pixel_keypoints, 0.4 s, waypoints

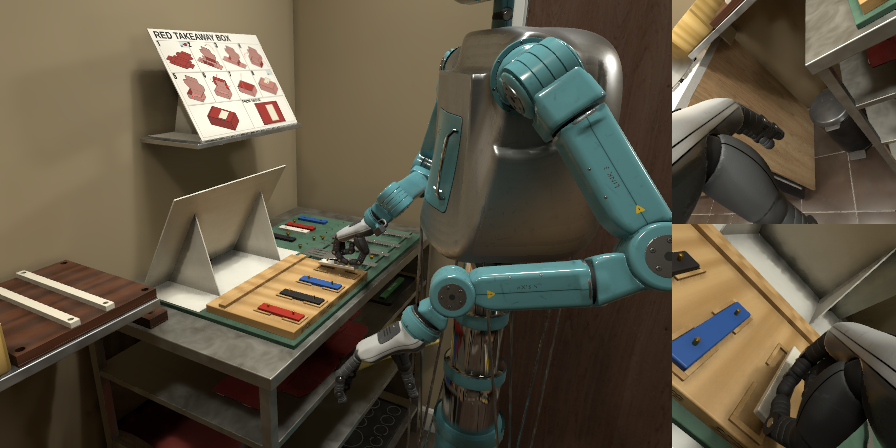R 32 108 1274, -5 93 35, -89 -20 42, 0, tips 18 37 106, 19 52 108, 7 45 63. L 70 280 813, 0 95 32, 100 0 1, 96, tips 15 12 123, 21 -106 124, 4 -106 125. Base. Camera 1432, 0 -95 -32

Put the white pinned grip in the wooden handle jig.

R517505496515570500505565500t501507497i501493495m500500500 L543655500 B500499500
